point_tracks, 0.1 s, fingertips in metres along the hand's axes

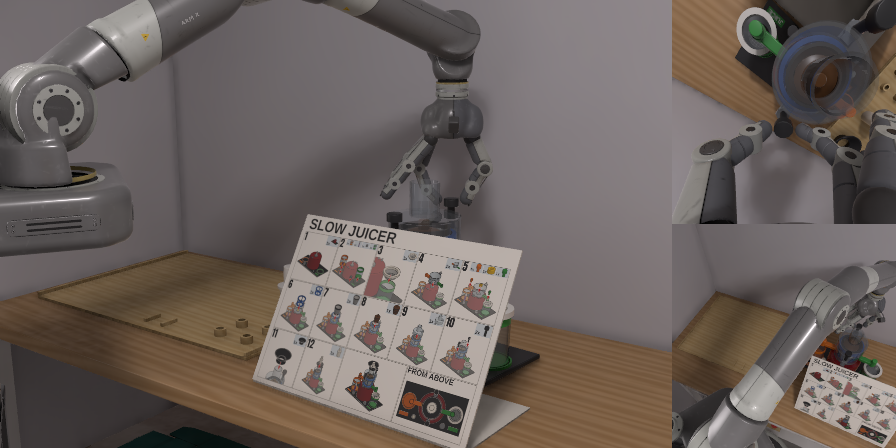R 212 -57 1628, 2 97 22, -99 -2 14, 31, tips 0 -28 176, 30 116 164, 0 26 178, -30 116 163. Base. Camera 595, -2 -97 -22
0: (450.8, 127.3, 1.602)
1: (464.0, 192.3, 1.625)
2: (436.0, 192.0, 1.632)
3 thumb: (0.000, -0.028, 0.176)
4 index: (0.030, 0.116, 0.164)
5 middle: (0.000, 0.026, 0.178)
6 ring: (-0.030, 0.116, 0.163)
base: (0.000, 0.000, 0.000)

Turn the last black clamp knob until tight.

0: (451.0, 127.4, 1.601)
1: (464.2, 192.2, 1.626)
2: (435.8, 192.1, 1.631)
4 index: (0.030, 0.123, 0.157)
5 middle: (0.000, 0.027, 0.178)
6 ring: (-0.030, 0.124, 0.158)
